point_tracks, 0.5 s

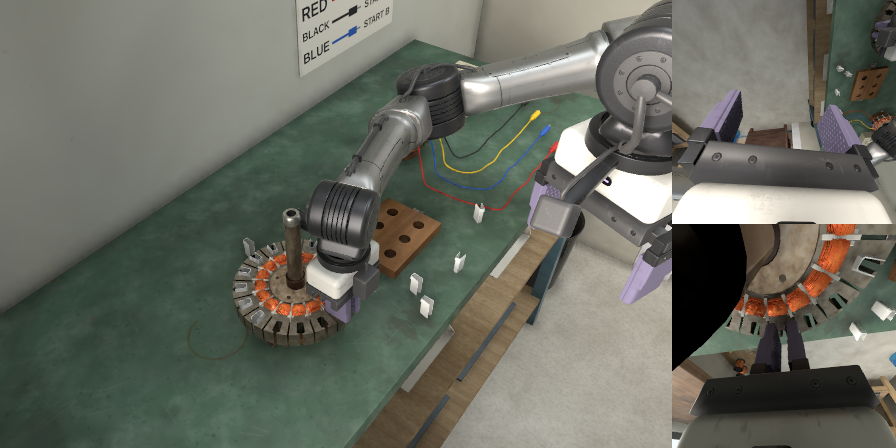R 10 114 838, 0 73 68, 62 -54 58, 12. L 224 18 518, 0 73 68, -52 -58 62, 94. Base. Camera 746, 0 -73 -68
0: (342.7, 243.8, 0.756)
1: (335.0, 310.9, 0.829)
2: (348.7, 297.1, 0.847)
10: (639.3, 128.1, 0.436)
11: (543.1, 206.8, 0.554)
12: (646.9, 286.1, 0.482)
base: (0.000, 0.000, 0.000)

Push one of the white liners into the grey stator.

0: (342.8, 246.4, 0.759)
1: (331.7, 316.5, 0.828)
2: (351.9, 296.1, 0.854)
